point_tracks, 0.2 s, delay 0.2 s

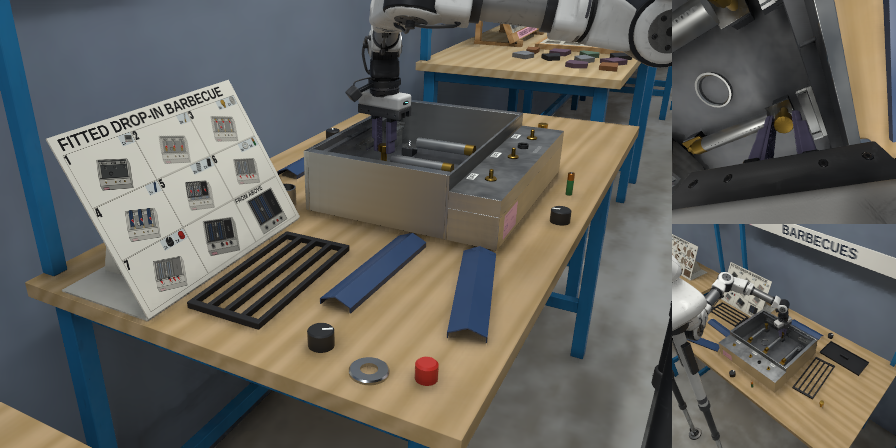R 107 -173 1478, 3 91 41, -76 -25 60, 24. Base. Camera 543, -2 -91 -42
0: (383.5, 92.0, 1.428)
1: (391.1, 147.2, 1.464)
2: (375.5, 143.7, 1.491)
base: (0.000, 0.000, 0.000)

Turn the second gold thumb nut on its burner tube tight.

0: (383.2, 91.9, 1.428)
1: (384.2, 146.8, 1.469)
2: (382.2, 144.1, 1.487)
